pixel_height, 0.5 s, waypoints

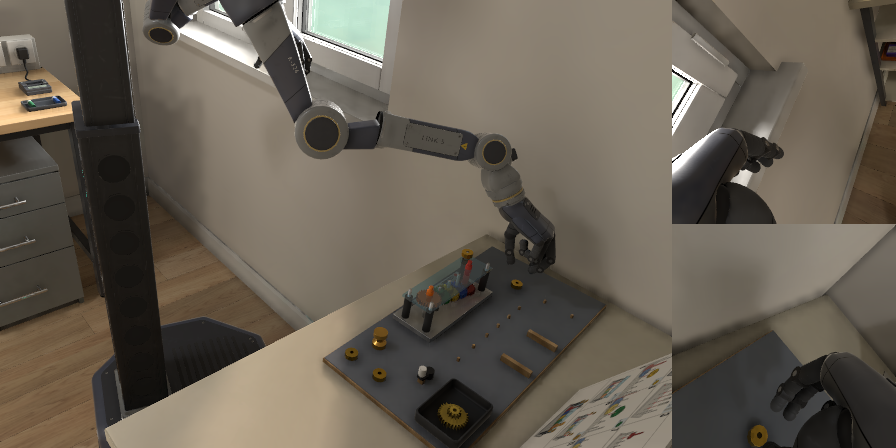R 410 600 880, -1 100 0, 89 1 -45, 26, tips 15 26 125, 24 67 125, 7 67 125, -10 41 64, -22 40 58. L -106 419 1399, -17 98 -1, -98 -17 -7, 96, tips 15 12 123, 21 -106 124, 4 -106 125, -13 -107 122, -28 -104 102. Base. Camera 671, 4 53 85, 100 -8 0

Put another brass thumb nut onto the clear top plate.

R518271045499505499499t500500500i500500500m500500500r500499502l501499502 L280068253 B500500500
